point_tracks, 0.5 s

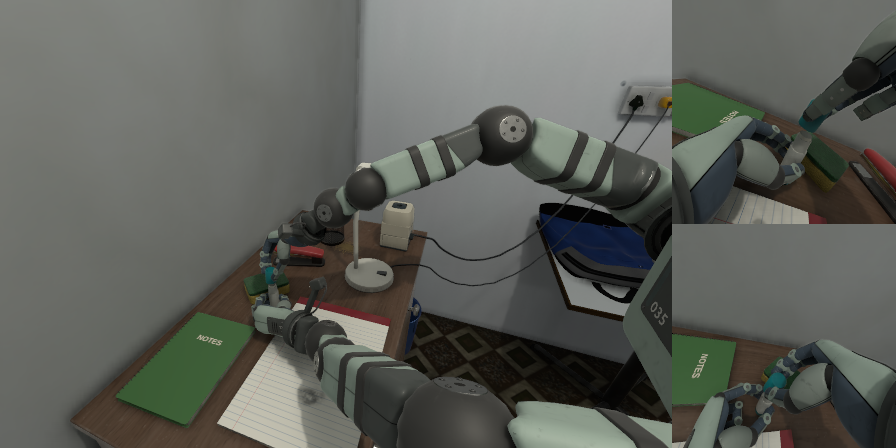R -134 97 626, -34 92 19, -63 -37 68, 15, tips 12 23 104, 20 49 105, 6 51 105, -8 37 47. L -136 161 659, -13 -17 98, 99 -9 12, 16, tips 13 -22 104, 20 -51 105, 5 -51 105, -9 -36 47. Camera 497, 0 -88 -48
0: (287.9, 215.9, 0.604)
1: (273.7, 274.5, 0.615)
2: (265.4, 266.3, 0.638)
3: (0.012, 0.023, 0.104)
4: (0.020, 0.049, 0.105)
5: (0.006, 0.051, 0.105)
6: (-0.008, 0.037, 0.047)
10: (267.3, 325.9, 0.542)
11: (280.3, 297.2, 0.662)
12: (263.3, 299.2, 0.657)
13: (0.013, -0.022, 0.104)
14: (0.020, -0.051, 0.105)
15: (0.005, -0.051, 0.105)
16: (-0.009, -0.036, 0.047)

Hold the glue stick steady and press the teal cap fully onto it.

0: (288.3, 215.5, 0.605)
1: (272.4, 272.2, 0.621)
2: (267.6, 267.5, 0.635)
3: (0.015, 0.050, 0.093)
4: (0.018, 0.037, 0.100)
5: (0.004, 0.037, 0.098)
10: (267.3, 325.8, 0.542)
11: (276.9, 297.6, 0.661)
12: (266.9, 298.8, 0.658)
13: (0.014, -0.037, 0.100)
14: (0.019, -0.043, 0.102)
15: (0.005, -0.045, 0.103)
